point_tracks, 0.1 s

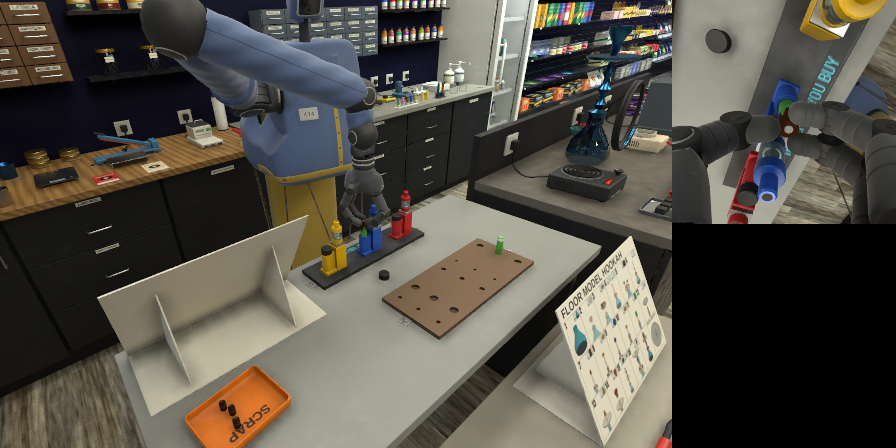R 84 0 1082, 6 87 48, -85 -21 49, 6, tips 0 -15 158, 15 13 159, -15 14 160. Base. Camera 640, -5 -88 -48
0: (362.9, 185.2, 1.025)
1: (367.7, 224.0, 1.076)
2: (359.9, 222.2, 1.089)
3: (0.000, -0.015, 0.158)
4: (0.015, 0.013, 0.159)
5: (-0.015, 0.014, 0.160)
base: (0.000, 0.000, 0.000)

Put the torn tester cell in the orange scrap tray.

0: (362.8, 181.6, 1.019)
1: (366.6, 220.6, 1.072)
2: (360.5, 219.1, 1.082)
3: (0.000, -0.013, 0.157)
4: (0.015, 0.011, 0.159)
5: (-0.015, 0.012, 0.158)
